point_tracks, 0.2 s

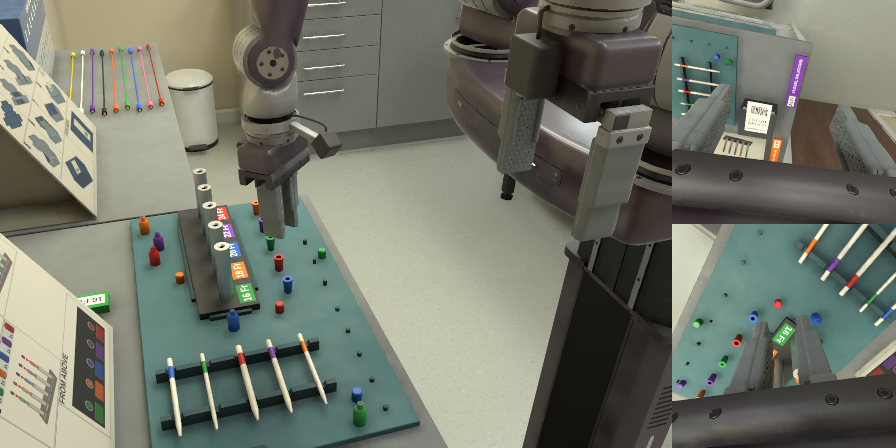R -74 -2 868, 4 87 49, -45 46 -77, 24. L 163 -28 491, -1 85 53, 30 51 -81, 94. Base. Camera 644, 1 -84 -54
0: (271.7, 137.4, 0.809)
1: (288.1, 213.9, 0.885)
2: (271.3, 229.0, 0.852)
10: (585.2, 24.8, 0.427)
11: (598.4, 223.9, 0.445)
12: (511.9, 153.4, 0.537)
base: (0.000, 0.000, 0.000)

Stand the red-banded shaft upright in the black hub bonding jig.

0: (261.7, 156.6, 0.810)
1: (281.1, 233.5, 0.882)
2: (259.7, 247.6, 0.851)
10: (585.4, 24.8, 0.427)
11: (598.6, 223.9, 0.445)
12: (512.1, 153.4, 0.537)
